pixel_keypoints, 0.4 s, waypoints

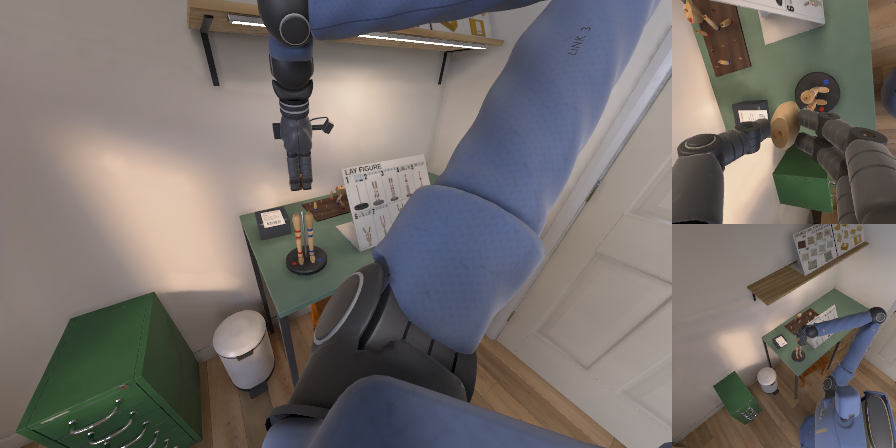R -100 -126 610, -8 61 79, 21 79 -58, 26, tips 0 -25 176, 15 24 178, -15 24 178. Base. Head -72 32. Camera 519, 0 -85 -53

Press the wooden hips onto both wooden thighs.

R460370495463424488464436501t500511496i500491497m500490497 B500500500
